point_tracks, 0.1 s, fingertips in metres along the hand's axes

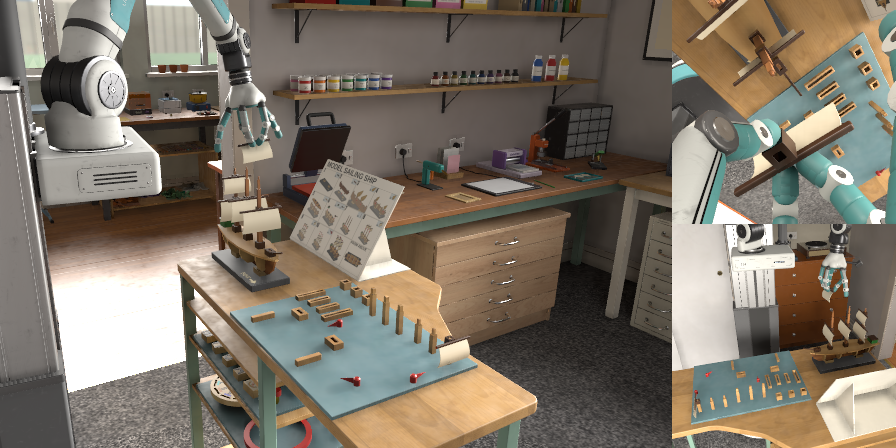R -219 -219 1599, 16 95 25, 51 14 -85, 18, tips 0 -18 147, 89 -29 145, 9 14 146, -9 14 145, -89 -29 145. Base. Camera 703, 2 -95 -31
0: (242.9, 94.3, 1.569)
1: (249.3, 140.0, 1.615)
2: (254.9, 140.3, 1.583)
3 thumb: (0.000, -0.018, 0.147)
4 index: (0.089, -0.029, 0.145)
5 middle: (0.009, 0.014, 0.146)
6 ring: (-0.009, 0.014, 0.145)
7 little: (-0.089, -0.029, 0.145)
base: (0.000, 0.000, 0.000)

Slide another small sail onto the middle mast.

0: (237.0, 95.4, 1.625)
1: (244.8, 139.5, 1.664)
2: (248.1, 139.6, 1.645)
3 thumb: (0.000, 0.000, 0.137)
5 middle: (0.011, 0.000, 0.140)
6 ring: (-0.011, 0.001, 0.140)
7 little: (-0.089, -0.028, 0.145)
